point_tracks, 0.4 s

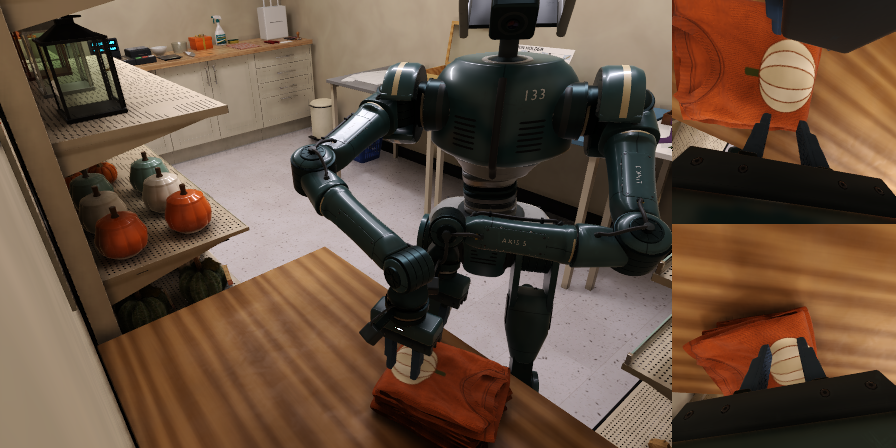R 118 249 817, 3 86 51, -83 -26 50, 35. L 176 198 900, -10 92 38, -82 -29 49, 36. Base. Camera 1551, -6 -87 -49
0: (405.3, 312.7, 0.756)
1: (416.7, 371.5, 0.804)
2: (388.3, 358.4, 0.831)
10: (437.5, 270.6, 0.854)
11: (413.1, 319.8, 0.913)
12: (439.6, 331.3, 0.886)
base: (0.000, 0.000, 0.000)

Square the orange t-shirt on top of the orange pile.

0: (404.4, 289.6, 0.729)
1: (419.1, 353.1, 0.774)
2: (384.4, 338.1, 0.806)
10: (443.0, 247.0, 0.831)
11: (415.7, 297.7, 0.894)
12: (447.9, 310.8, 0.862)
